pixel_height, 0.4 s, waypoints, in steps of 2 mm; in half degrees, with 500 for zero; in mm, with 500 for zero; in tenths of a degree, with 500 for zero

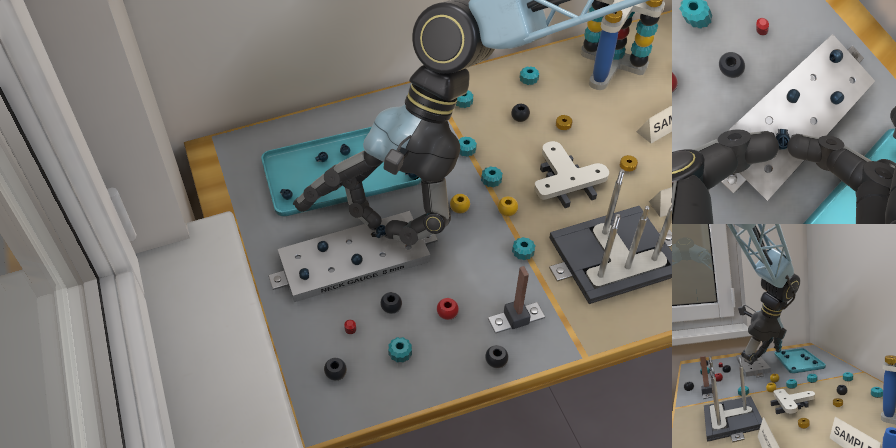R -8 894 696, -36 87 -34, -85 -16 50, 7, tips 0 -17 158, 30 106 171, 0 13 161, -30 107 171. Base. Camera 1715, -6 78 62, 100 8 0

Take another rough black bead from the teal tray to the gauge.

R382226411504502497493t500504498i500495503m500495497r500504498 B500500500
